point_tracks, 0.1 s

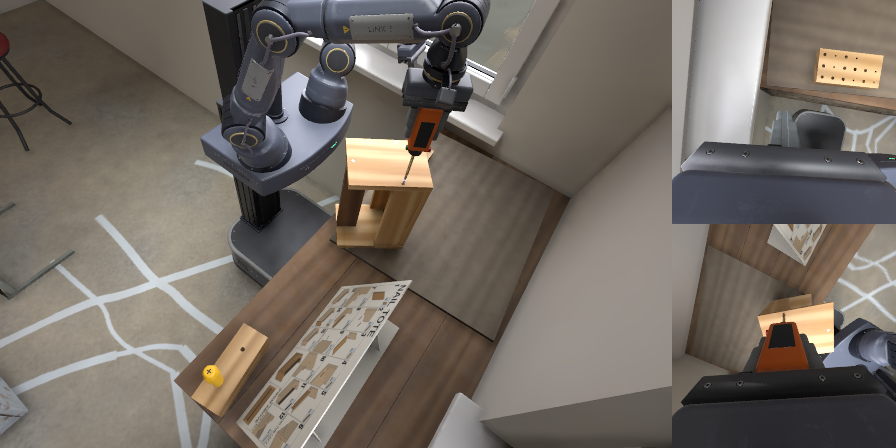R 169 -182 720, -7 55 83, -100 -9 -2, 42. L 262 -496 1239, 20 67 71, -54 68 -50, 0. Base. Camera 970, 9 -53 -84
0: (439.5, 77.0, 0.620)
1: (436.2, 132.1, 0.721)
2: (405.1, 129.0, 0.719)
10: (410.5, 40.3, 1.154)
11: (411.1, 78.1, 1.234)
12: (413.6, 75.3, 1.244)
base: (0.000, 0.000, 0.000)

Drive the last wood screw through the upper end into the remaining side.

0: (438.3, 85.1, 0.632)
1: (431.6, 137.4, 0.734)
2: (406.0, 134.4, 0.732)
10: (410.7, 40.3, 1.153)
11: (411.2, 78.2, 1.234)
12: (413.8, 75.3, 1.244)
